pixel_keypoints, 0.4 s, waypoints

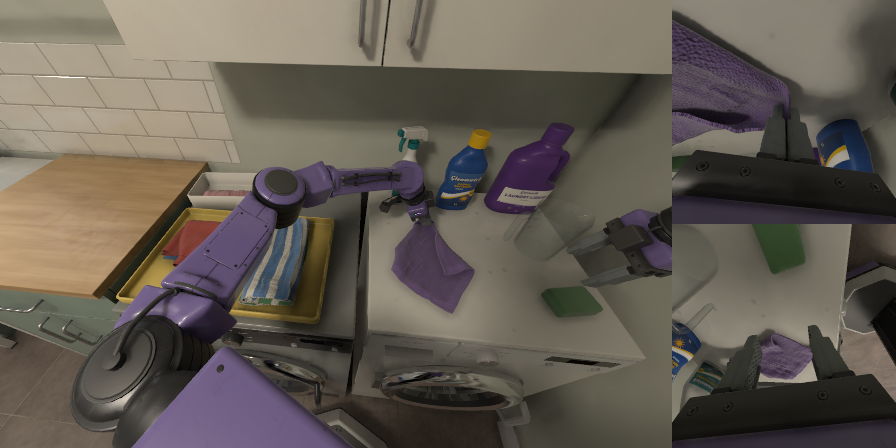R 486 81 469, -19 53 83, -10 83 -55, 56. L 282 -12 754, 51 52 68, 11 -83 55, 6. Base. Head 32 46. Camera 573, 0 -69 -72

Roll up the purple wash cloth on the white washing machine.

R826515504 L579460498589487502591501495 B500500503
